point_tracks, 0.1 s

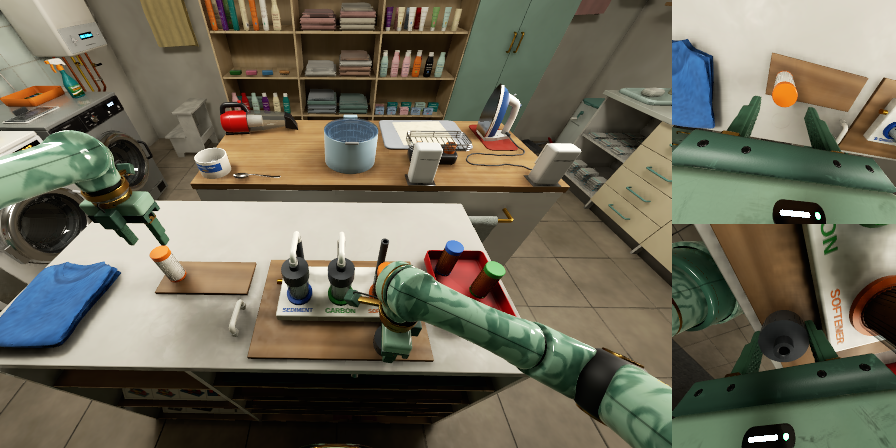R 111 251 535, 1 71 70, 13 -70 71, 56. L -429 34 568, 0 70 71, 100 1 -1, 62. Base. Head 0 45. Camera 590, 0 -71 -71
0: (395.8, 314.8, 0.451)
1: (387.2, 359.6, 0.508)
2: (386.5, 322.8, 0.562)
10: (113.1, 197.1, 0.483)
11: (164.3, 238.3, 0.568)
12: (128.5, 238.0, 0.568)
base: (0.000, 0.000, 0.000)
head: (0.007, 0.786)

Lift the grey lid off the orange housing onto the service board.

0: (395.0, 317.1, 0.456)
1: (386.4, 358.1, 0.518)
2: (385.8, 326.2, 0.564)
10: (113.2, 197.0, 0.483)
11: (164.4, 238.2, 0.568)
12: (128.6, 237.9, 0.569)
head: (0.005, 0.786)
